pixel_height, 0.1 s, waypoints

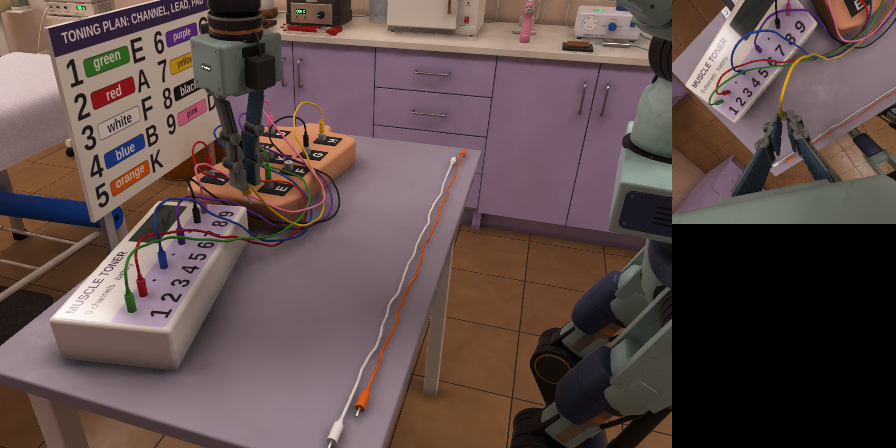R -125 320 713, -3 100 4, 66 -1 75, 11. Base. Camera 549, 0 49 87, 100 1 0

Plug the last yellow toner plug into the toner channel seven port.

R208157221518463531490 B500500500
